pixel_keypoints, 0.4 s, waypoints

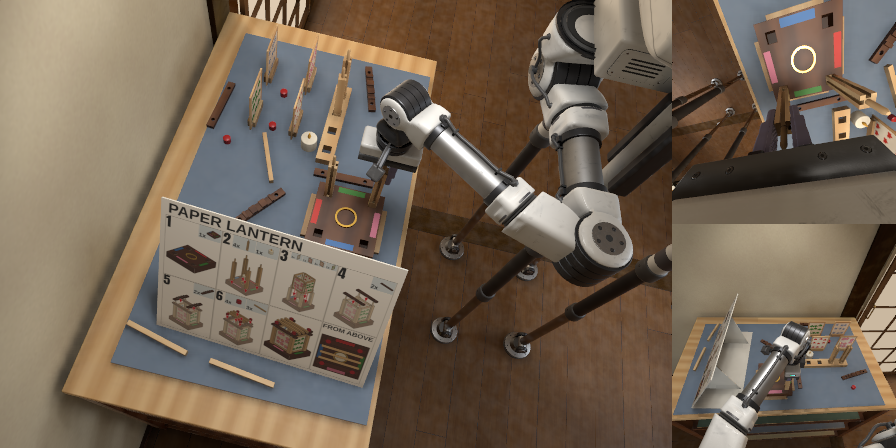R 92 -96 1050, -9 43 90, -97 -24 2, 18. Base. Camera 1852, 10 -43 -90

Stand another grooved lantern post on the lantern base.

R553387523548438521538435520 B500500500
